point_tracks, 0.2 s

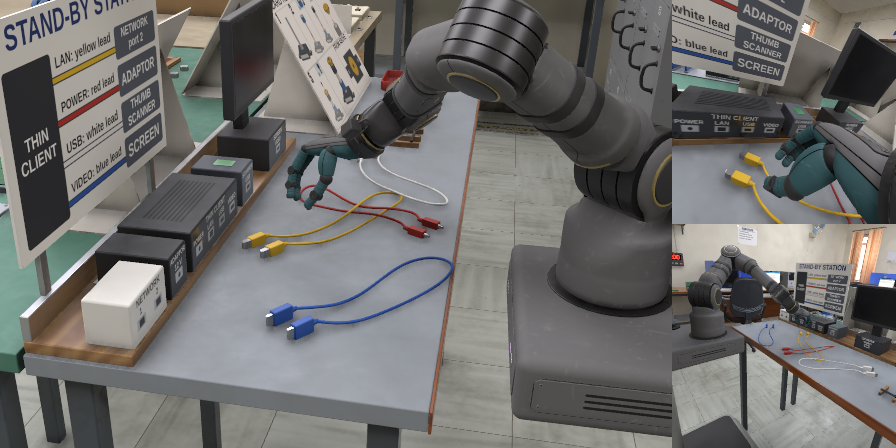R -49 -40 1189, -41 90 16, -63 -41 67, 24, tips 13 21 105, 18 58 106, 4 58 106. Base. Camera 552, 2 -90 -43
0: (335.0, 119.6, 1.170)
1: (310.2, 201.2, 1.174)
2: (292.1, 189.6, 1.203)
3: (0.013, 0.021, 0.105)
4: (0.018, 0.058, 0.106)
5: (0.004, 0.058, 0.106)
base: (0.000, 0.000, 0.000)

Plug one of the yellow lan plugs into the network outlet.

0: (321.2, 138.1, 1.175)
1: (301.2, 220.3, 1.186)
2: (282.9, 208.2, 1.214)
3: (0.013, 0.020, 0.104)
